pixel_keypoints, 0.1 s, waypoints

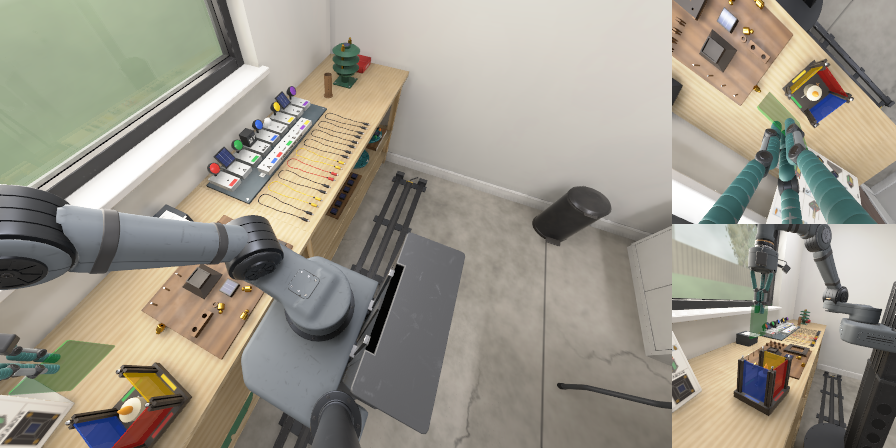R -549 268 464, 1 52 85, 84 46 -28, 7. Base. Camera 839, 0 -53 -85

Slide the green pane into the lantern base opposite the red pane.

R130737477202728479208739484 B500501500
